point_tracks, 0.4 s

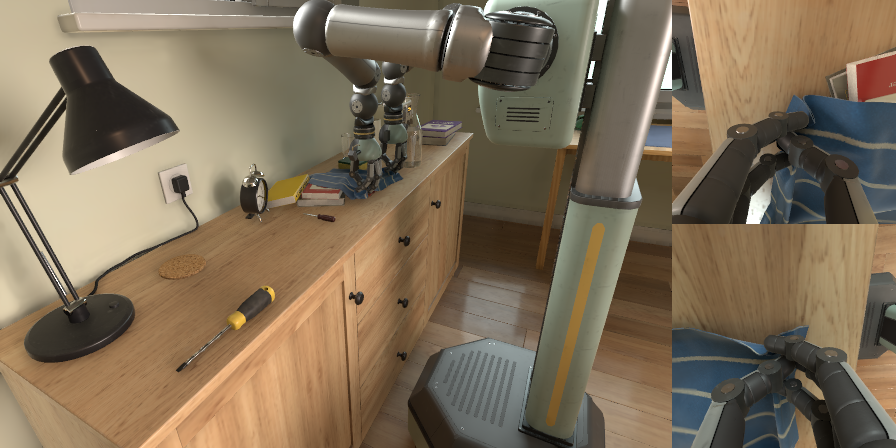R 187 -187 1306, 5 91 42, 86 18 -48, 0, tips 0 2 140, 23 -9 140, 0 11 148, -23 -11 141. L 87 -109 1154, 5 91 42, -86 -17 48, 0, tips 0 3 143, 23 12 140, 0 -13 148, -23 5 142. Base. Camera 667, -6 -90 -43
0: (391.9, 130.3, 1.255)
1: (388.6, 166.3, 1.311)
2: (394.2, 167.0, 1.301)
3: (0.000, 0.002, 0.140)
4: (0.023, -0.009, 0.140)
5: (0.000, 0.011, 0.148)
6: (-0.023, -0.011, 0.141)
10: (363.6, 145.4, 1.103)
11: (361.5, 185.5, 1.158)
12: (367.6, 186.4, 1.149)
13: (0.000, 0.003, 0.143)
14: (0.023, 0.012, 0.140)
15: (0.000, -0.013, 0.148)
16: (-0.023, 0.005, 0.142)
base: (0.000, 0.000, 0.000)

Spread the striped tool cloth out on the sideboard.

0: (387.8, 119.4, 1.246)
1: (384.6, 156.1, 1.301)
2: (390.2, 156.7, 1.291)
3: (0.000, 0.015, 0.131)
5: (0.000, -0.008, 0.140)
6: (-0.023, -0.012, 0.140)
10: (359.2, 132.8, 1.093)
11: (357.2, 173.9, 1.148)
12: (363.5, 174.6, 1.138)
13: (0.000, -0.017, 0.130)
14: (0.023, 0.013, 0.140)
15: (0.000, 0.007, 0.140)
16: (-0.023, 0.008, 0.140)
